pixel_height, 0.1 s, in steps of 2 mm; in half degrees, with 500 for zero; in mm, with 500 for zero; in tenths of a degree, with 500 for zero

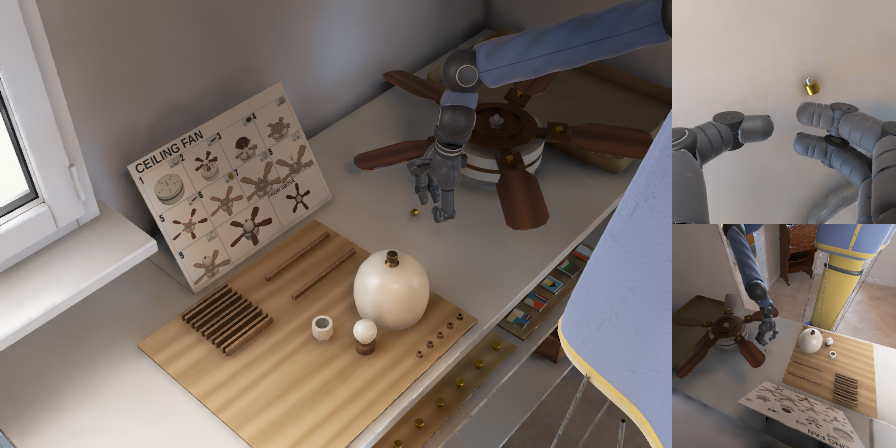R 184 1150 1344, -12 99 12, -26 -15 95, 18, tips 0 -21 159, 15 20 160, -15 19 160. Base. Camera 1996, -2 66 75, 100 3 0

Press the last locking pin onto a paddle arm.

R432206423500500500499t500500500i500500500m500500500
